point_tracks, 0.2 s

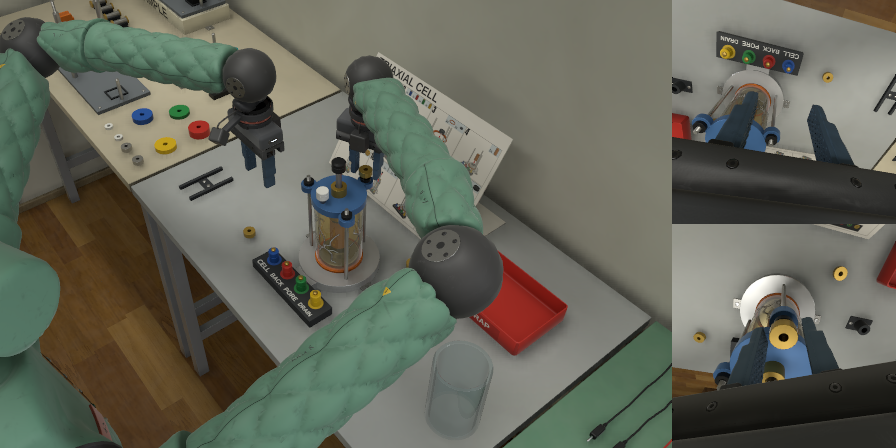R 60 -109 1412, 0 71 71, 89 32 -32, 37. L -141 -97 1311, 1 71 70, -61 -55 56, 53. Base. Camera 1151, -1 -71 -71
0: (366.5, 119.6, 1.327)
1: (352.2, 164.2, 1.421)
2: (377.8, 172.4, 1.402)
10: (253.2, 118.1, 1.227)
11: (248.3, 160.9, 1.331)
12: (269.8, 180.9, 1.290)
base: (0.000, 0.000, 0.000)

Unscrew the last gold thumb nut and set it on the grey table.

0: (366.1, 119.2, 1.327)
1: (355.8, 160.7, 1.428)
2: (373.5, 175.3, 1.396)
10: (253.1, 118.1, 1.227)
11: (248.2, 160.8, 1.331)
12: (269.7, 180.8, 1.291)
